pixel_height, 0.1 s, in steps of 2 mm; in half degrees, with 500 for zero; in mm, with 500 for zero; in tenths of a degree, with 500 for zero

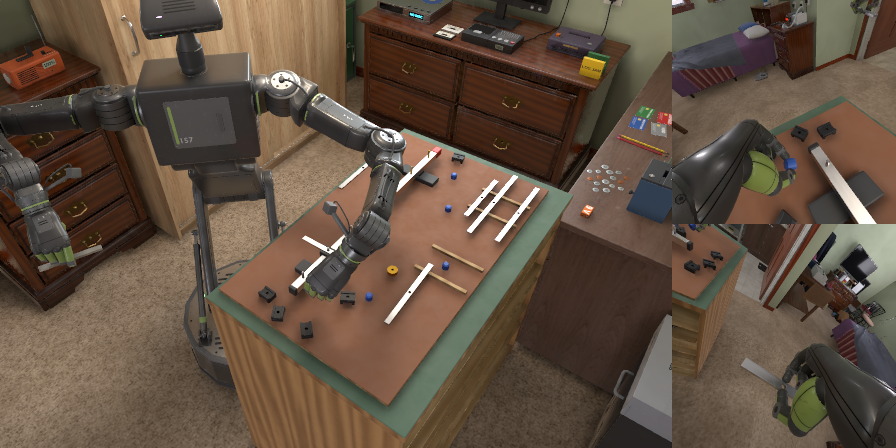R -643 915 831, 0 100 0, 53 0 -85, 3, tips 17 33 106, 18 58 108, 6 45 63, -10 43 55, -22 42 51. L -72 976 791, -23 92 32, 69 -8 72, 5, tips 15 -33 125, 16 -61 126, 6 -44 67, -10 -41 59, -22 -40 54. Base. Camera 1926, -2 70 72, 100 3 0

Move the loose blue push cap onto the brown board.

R070260506500500500497t499503497i501494497m500500501r500500500l500500500 L317286479486488482495t500494499i501506499m500500500r500500500l501500500 B500500500
